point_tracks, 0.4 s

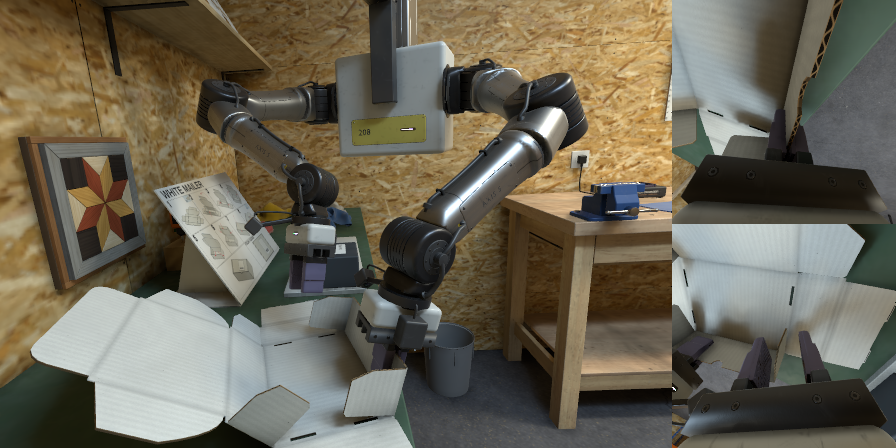R -53 106 640, -7 100 -7, -53 2 85, 36. L 66 199 498, -22 96 15, 94 17 29, 2. Base. Camera 343, -6 -97 -22
0: (310.1, 215.2, 0.648)
1: (312.6, 285.1, 0.616)
2: (298.0, 281.3, 0.664)
10: (405.4, 286.0, 0.480)
11: (391.0, 368.9, 0.501)
12: (376.1, 368.0, 0.494)
base: (0.000, 0.000, 0.000)

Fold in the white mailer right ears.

0: (288.4, 221.5, 0.690)
1: (294.7, 286.3, 0.652)
2: (270.4, 285.0, 0.681)
10: (405.4, 285.8, 0.480)
11: (390.7, 368.6, 0.501)
12: (377.3, 367.9, 0.495)
